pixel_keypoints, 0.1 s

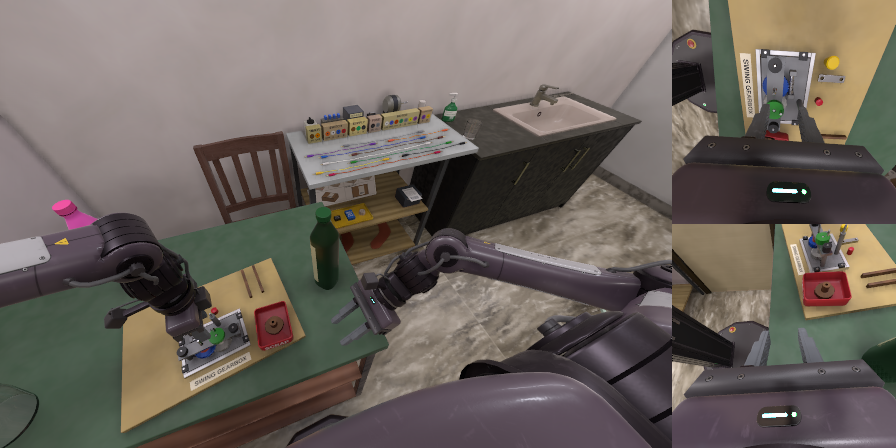R 13 232 569, -71 66 27, -39 -68 62, 40. L -290 220 562, 0 68 73, -45 -66 61, 40. Base. Camera 667, 0 -68 -73

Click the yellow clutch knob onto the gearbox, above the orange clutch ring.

R546608500 L325600522351625514353656523 B500500500
